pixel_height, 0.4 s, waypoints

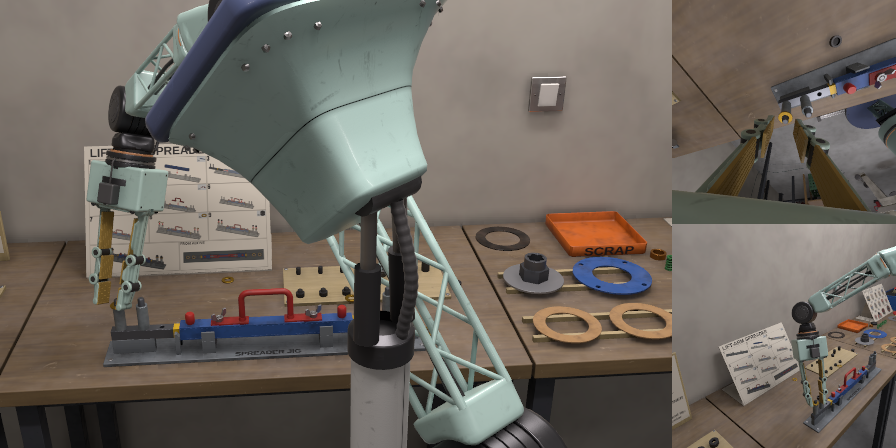R -416 740 1281, -16 93 -34, 90 0 -43, 40. Base. Camera 869, 0 42 91, 100 0 0

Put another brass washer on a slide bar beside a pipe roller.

R133273161500494500504 B500500500
